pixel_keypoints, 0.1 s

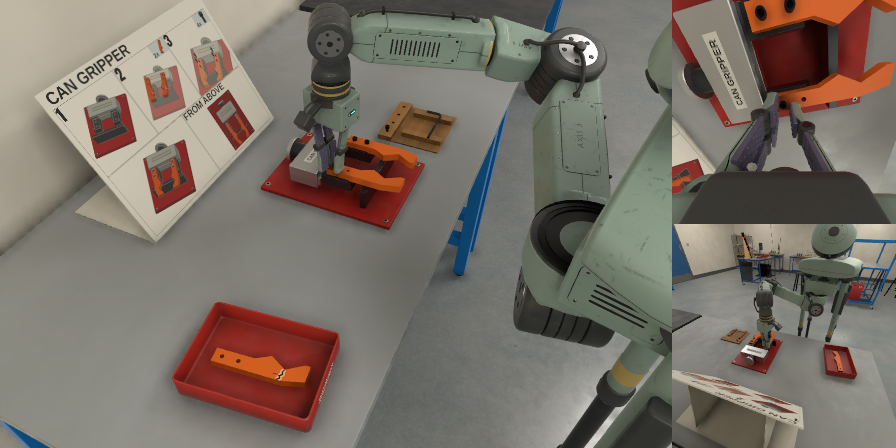R -5 -115 1001, 2 70 71, 79 42 -44, 14. Base. Camera 712, -2 -70 -71

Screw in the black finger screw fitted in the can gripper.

R497322500489405494506407506
